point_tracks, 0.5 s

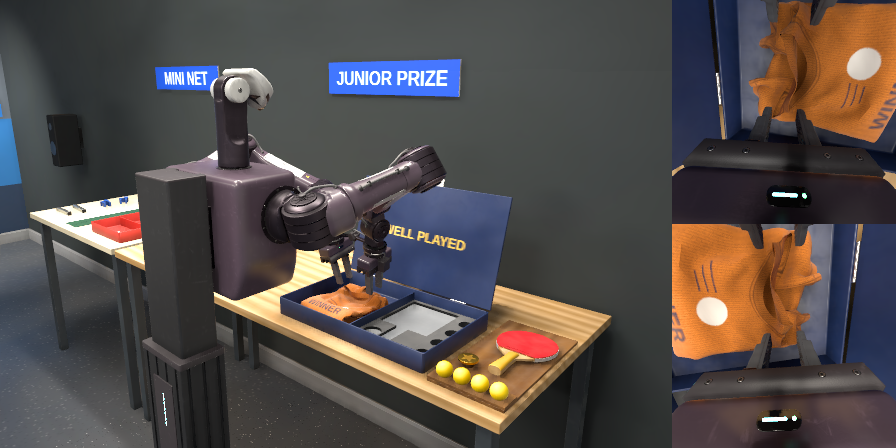R 115 190 1652, 2 87 49, 65 -38 66, 36. L 26 168 1734, 25 93 28, -67 37 -64, 34. Base. Camera 1500, -1 -96 -27
0: (373.7, 252.3, 1.593)
1: (367.5, 290.2, 1.633)
2: (378.6, 281.8, 1.670)
10: (333.8, 241.3, 1.701)
11: (337.5, 279.9, 1.717)
12: (348.8, 272.4, 1.751)
base: (0.000, 0.000, 0.000)

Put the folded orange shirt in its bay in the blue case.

0: (373.0, 262.3, 1.599)
1: (365.6, 300.3, 1.635)
2: (376.9, 292.4, 1.673)
10: (333.2, 250.9, 1.706)
11: (335.5, 289.8, 1.718)
12: (347.4, 282.5, 1.755)
